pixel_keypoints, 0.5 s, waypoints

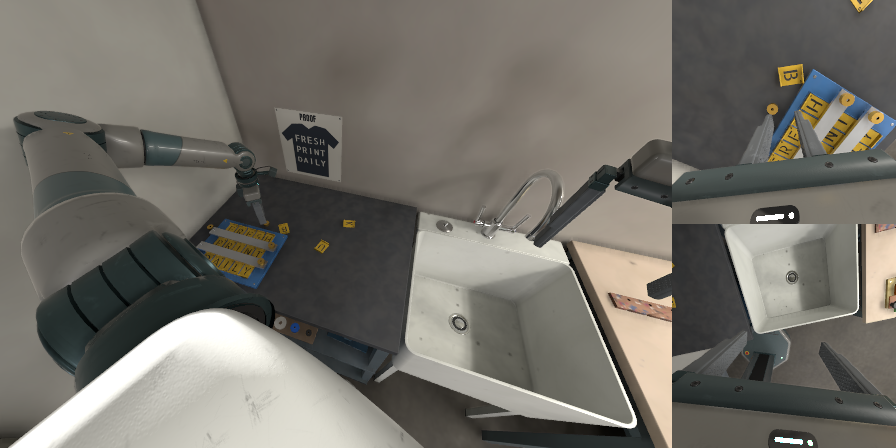R 392 56 337, 0 67 75, 78 47 -42, 128. L -287 -28 866, 1 67 74, 34 70 -63, 38. Base. Head 39 48. Camera 705, 0 -66 -75

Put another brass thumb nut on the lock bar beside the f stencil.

R850466500 L418451532431489538421481520 B500500500
